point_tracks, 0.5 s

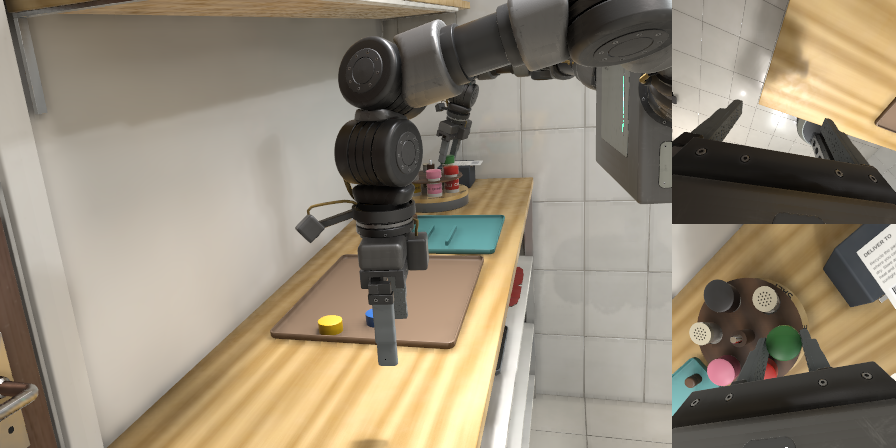R 347 -208 2004, -14 86 49, 71 -26 65, 44. L 67 123 746, 10 96 27, 19 -28 94, 110. Base. Camera 504, -10 -96 -27
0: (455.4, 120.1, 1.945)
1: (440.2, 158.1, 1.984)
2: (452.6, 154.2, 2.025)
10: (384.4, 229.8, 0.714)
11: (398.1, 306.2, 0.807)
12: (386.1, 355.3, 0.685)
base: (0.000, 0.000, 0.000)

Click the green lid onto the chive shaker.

0: (455.5, 123.3, 1.948)
1: (441.3, 161.0, 1.990)
2: (451.8, 157.6, 2.025)
10: (384.3, 229.9, 0.714)
11: (398.1, 306.3, 0.807)
12: (386.0, 355.5, 0.684)
